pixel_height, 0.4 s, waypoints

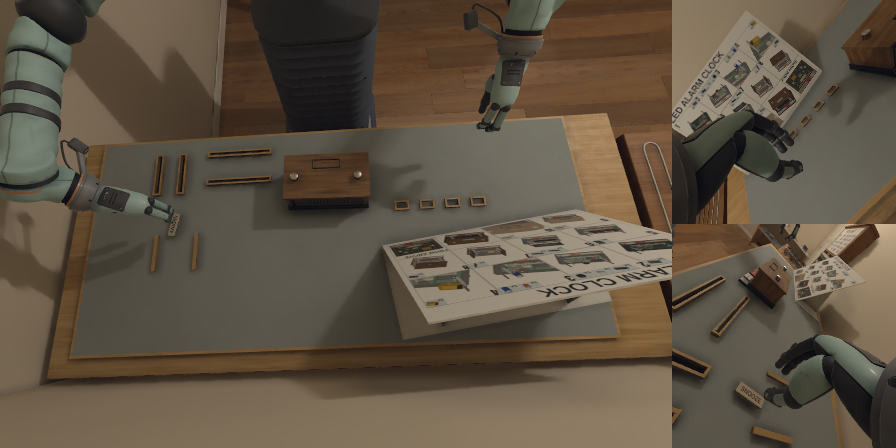R -385 590 187, 2 100 -1, 97 -2 -24, 29, tips 12 19 105, 20 60 105, 6 60 105. L 258 546 360, 0 100 0, 4 0 100, 21, tips 13 -22 105, 20 -56 106, 5 -56 105. Base. Camera 682, -5 96 26, 100 5 0

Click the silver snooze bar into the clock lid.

R166220048500490502499t500501499i500500500m500500499 L483116136500500500501t500500500i500500500m500501500 B500500500
